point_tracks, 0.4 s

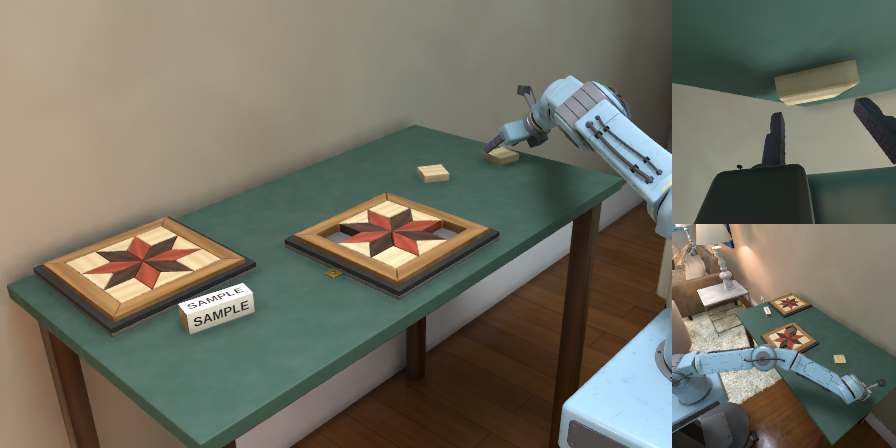R 422 -196 1770, -35 34 87, -86 25 -44, 69. Base. Camera 659, -4 -90 -44
0: (541.9, 117.4, 1.665)
1: (526.1, 136.9, 1.790)
2: (497.8, 144.6, 1.750)
base: (0.000, 0.000, 0.000)

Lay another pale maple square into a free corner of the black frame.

0: (541.4, 123.4, 1.671)
1: (522.6, 143.3, 1.792)
2: (500.6, 149.3, 1.761)
